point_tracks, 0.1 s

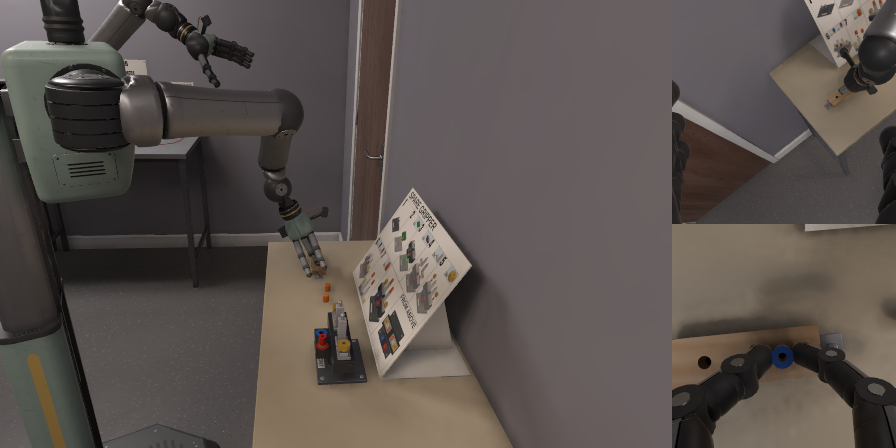R -55 97 1283, 44 83 34, 7 35 -93, 11, tips 0 -16 145, 23 102 130, 0 12 147, -23 102 130. L -301 -445 1284, 78 62 6, -48 66 -58, 126, tips 0 76 145, 23 -74 147, 0 -74 147, -23 -74 147. Camera 657, 3 -91 -41
0: (296.5, 222.0, 1.241)
1: (315.9, 254.2, 1.297)
2: (316.2, 258.7, 1.268)
3: (0.000, -0.016, 0.145)
4: (0.023, 0.102, 0.130)
5: (0.000, 0.012, 0.147)
6: (-0.023, 0.102, 0.130)
10: (197.9, 42.4, 1.277)
11: (214.8, 81.1, 1.242)
12: (246.1, 58.0, 1.326)
13: (0.000, 0.076, 0.145)
14: (0.023, -0.074, 0.147)
15: (0.000, -0.074, 0.147)
16: (-0.023, -0.074, 0.147)

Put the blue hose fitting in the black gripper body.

0: (296.5, 222.0, 1.241)
1: (316.0, 255.0, 1.292)
2: (316.2, 257.9, 1.273)
3: (0.000, -0.002, 0.138)
4: (0.023, 0.096, 0.135)
5: (0.000, -0.010, 0.135)
6: (-0.023, 0.095, 0.135)
